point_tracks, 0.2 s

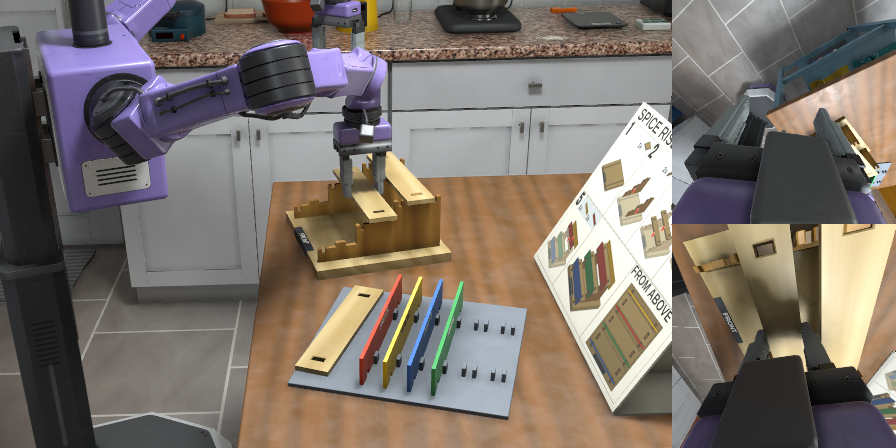R 49 -65 1553, 2 91 41, 97 -12 22, 48. L 5 -365 1881, 2 91 42, 78 24 -58, 94. Base. Camera 689, -2 -91 -41
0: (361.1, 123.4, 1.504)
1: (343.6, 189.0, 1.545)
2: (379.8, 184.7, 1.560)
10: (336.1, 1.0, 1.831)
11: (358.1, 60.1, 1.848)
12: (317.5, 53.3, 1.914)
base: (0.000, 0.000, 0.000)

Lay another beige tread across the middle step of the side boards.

0: (361.1, 126.1, 1.506)
1: (346.4, 191.3, 1.549)
2: (377.2, 187.6, 1.561)
10: (336.1, 1.0, 1.831)
11: (358.1, 60.1, 1.848)
12: (317.5, 53.3, 1.913)
